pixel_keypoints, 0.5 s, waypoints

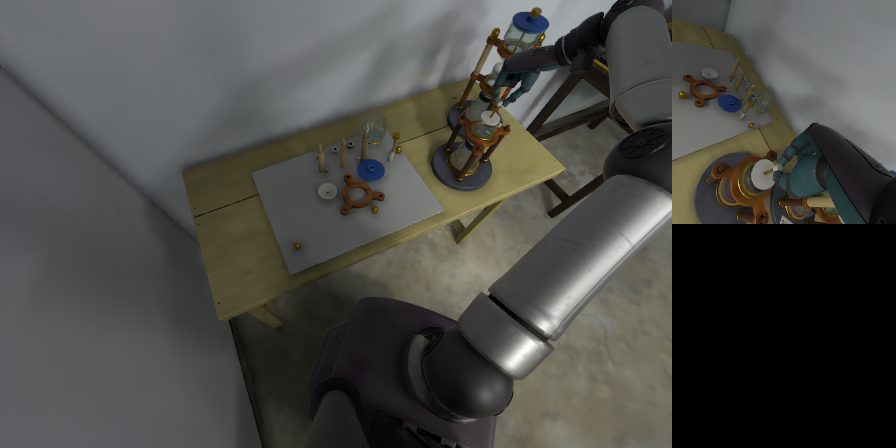R 415 -312 695, 0 45 89, -81 -52 27, 0, tips 15 36 124, 16 58 125, 7 45 62, -10 43 55, -22 42 51. Camera 749, 0 -45 -89

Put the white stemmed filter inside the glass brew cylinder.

R690250520664321517659319514t501508497i501492497m500500500r500499500l500500500
